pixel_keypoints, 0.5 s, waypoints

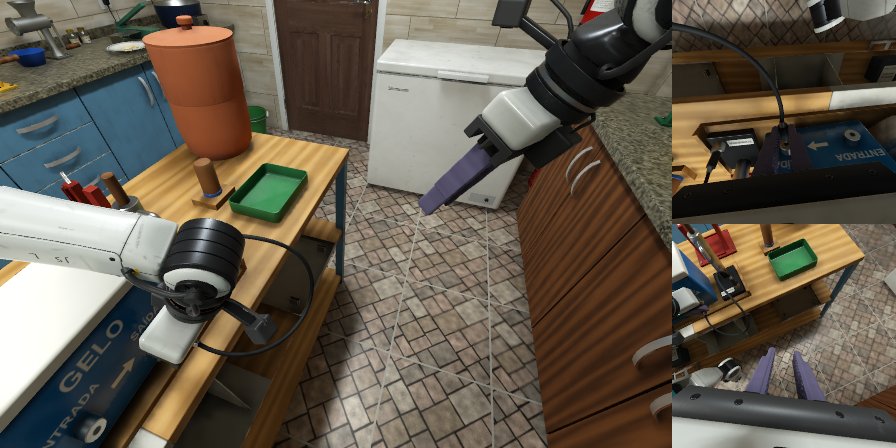R 142 -35 403, -35 48 80, 78 -33 54, 33. L -235 178 455, -44 56 70, -25 67 -70, 17. Base. Head -5 44. Camera 527, 0 -72 -70

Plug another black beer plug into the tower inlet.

R673369500 L347624506338674519346657493 B500500500 E505500
